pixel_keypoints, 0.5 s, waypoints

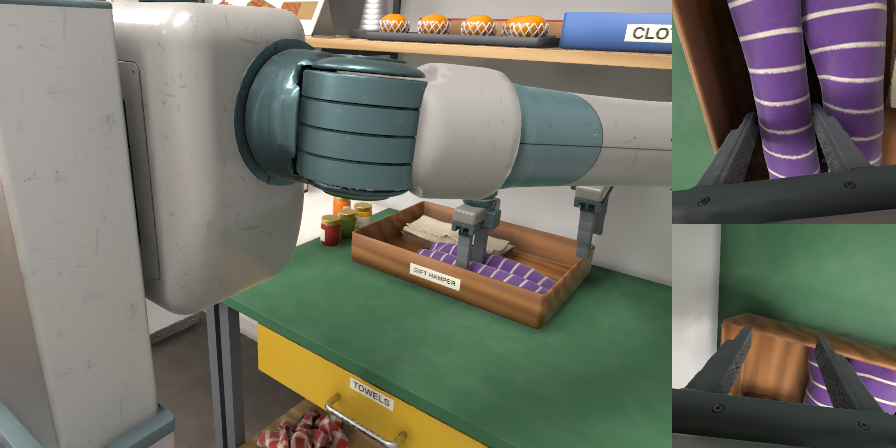R 527 33 1070, 17 80 57, -60 54 -58, 76. L 287 112 1116, -3 93 36, 63 -27 73, 63. Base. Camera 529, 3 -93 -36

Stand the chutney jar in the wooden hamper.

R758450500 L634433483637506486618523481 B500500500
